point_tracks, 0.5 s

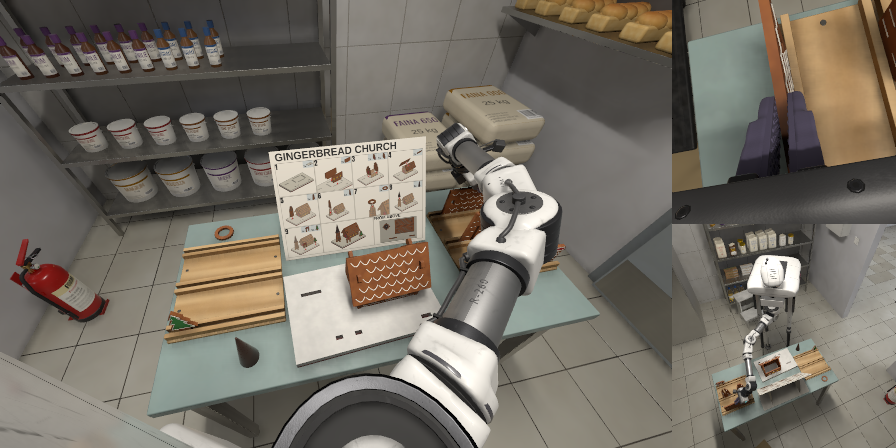R 432 -113 824, 63 42 65, 20 72 -66, 8. Base. Head 19 47. Camera 638, 0 -68 -73
0: (465.7, 163.0, 0.746)
1: (475.8, 182.7, 0.833)
2: (480.9, 188.6, 0.815)
base: (0.000, 0.000, 0.000)
head: (0.331, 0.821)

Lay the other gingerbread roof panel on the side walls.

0: (472.8, 143.3, 0.690)
1: (480.8, 166.2, 0.781)
2: (487.3, 171.7, 0.763)
